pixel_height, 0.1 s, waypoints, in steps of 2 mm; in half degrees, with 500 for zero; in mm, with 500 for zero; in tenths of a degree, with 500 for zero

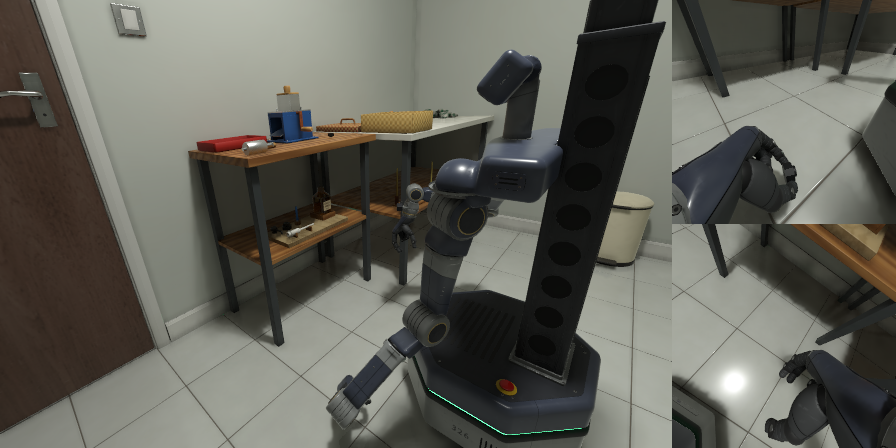R 269 597 1178, 27 88 -40, -70 46 54, 59, tips 15 10 124, 24 84 125, 6 84 125, -10 40 66, -21 39 60. L 40 878 703, 51 82 27, 46 0 -89, 13, tips 15 -27 124, 15 -65 125, 7 -44 64, -10 -41 58, -21 -41 52. Base. Camera 950, -2 37 93, 100 6 0

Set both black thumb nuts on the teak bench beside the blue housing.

R406238196500500501501t500500500i500500500m500500500r500500500l500500500 L363386055499499499487t501486496i502513496m500499498r500499499l500500500 B499500500
